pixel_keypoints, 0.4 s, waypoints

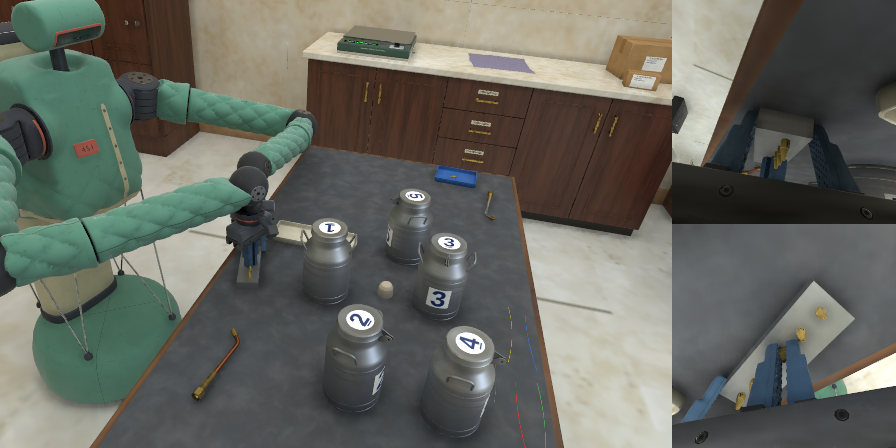R -208 91 1191, -7 84 54, -55 42 -72, 7. L -219 59 1269, -1 100 -9, 100 2 9, 50. Base. Camera 1563, 7 -84 -54

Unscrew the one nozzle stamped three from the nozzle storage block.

R413492500414550499415557502 L417464500427533500404532501 B500500500
